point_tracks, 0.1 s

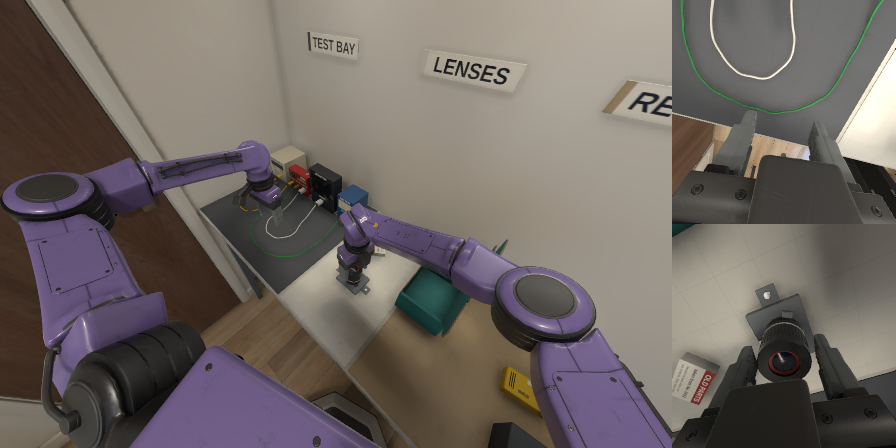R 54 139 684, 0 68 73, -82 42 -39, 64. L -206 -25 716, 0 68 73, 80 44 -41, 59. Base. Camera 656, 0 -68 -73
0: (355.3, 244.6, 0.596)
1: (363.4, 261.9, 0.700)
2: (341.7, 275.8, 0.667)
10: (261.4, 184.9, 0.629)
11: (279.1, 220.6, 0.700)
12: (262.4, 210.0, 0.733)
base: (0.000, 0.000, 0.000)

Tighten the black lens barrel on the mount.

0: (355.3, 244.4, 0.595)
1: (355.9, 257.4, 0.711)
2: (349.3, 280.5, 0.656)
10: (261.5, 185.0, 0.628)
11: (279.1, 220.6, 0.700)
12: (262.4, 210.0, 0.733)
